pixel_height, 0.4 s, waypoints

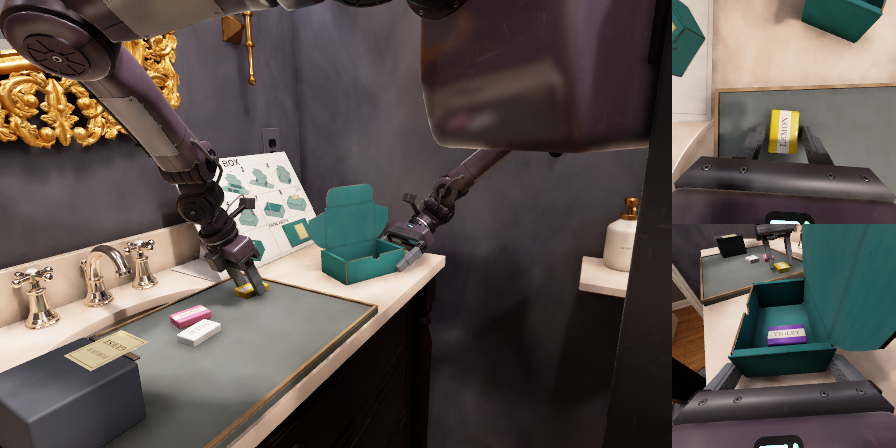R 114 329 939, -74 49 -46, -53 0 85, 106. L -184 313 759, 27 91 32, 77 0 -64, 52. Base. Camera 344, -1 24 97, 100 3 0

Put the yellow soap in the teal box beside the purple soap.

R384259014500500500497 L248284032500500500500 B500500500
